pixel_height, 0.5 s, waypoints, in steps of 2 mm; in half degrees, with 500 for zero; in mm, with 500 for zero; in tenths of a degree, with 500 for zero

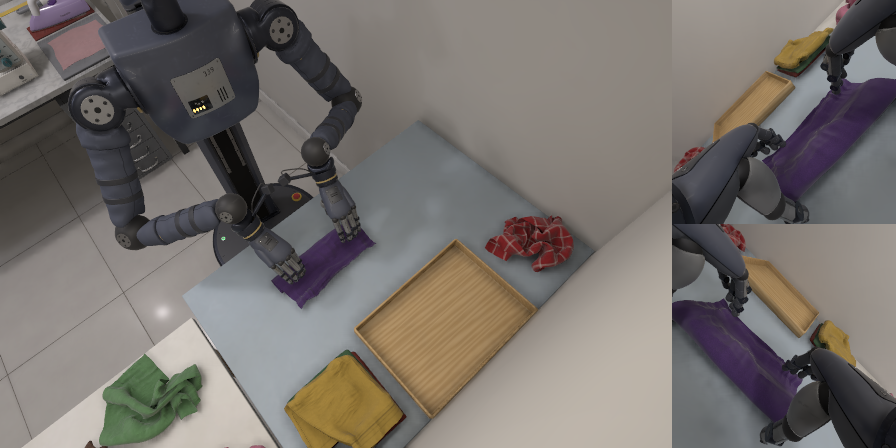R -206 969 418, 6 100 -4, 80 -7 -60, 84, tips 15 -2 125, 21 96 127, 4 99 125, -12 99 122, -28 99 105. L -74 969 523, 3 100 -6, -45 6 89, 86, tips 16 5 124, 21 -95 126, 5 -99 125, -12 -99 122, -28 -98 106. Base. Camera 1835, -7 88 48, 100 8 0

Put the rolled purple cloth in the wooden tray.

R289264425503499503479t500513499i500491498m500490500r500489500l500491503 L337228425503501502480t499489500i500507499m499511500r500510500l500507503 B500500500
